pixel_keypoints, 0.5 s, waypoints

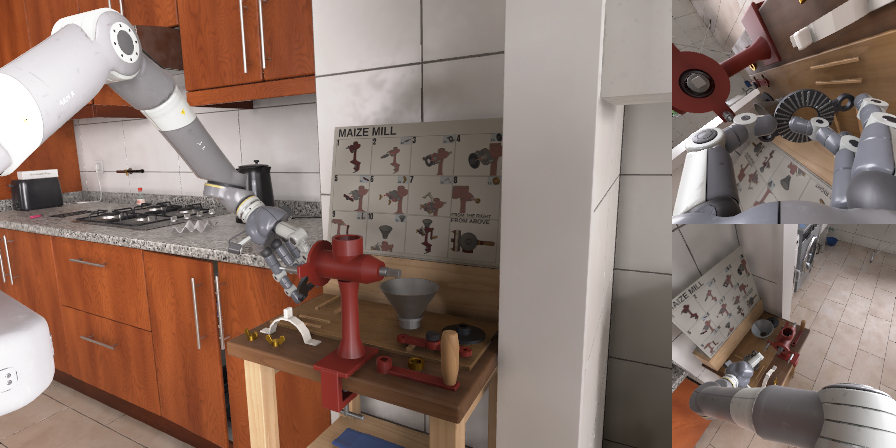R -51 94 987, 71 65 -26, -18 52 83, 15, tips 0 -21 159, 30 99 174, 0 17 162, -30 96 176. Base. Camera 389, -4 -98 -18

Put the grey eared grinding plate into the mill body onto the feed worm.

R425517491467562488468566478t500519489i500496502m500468474r500499500 B500500500
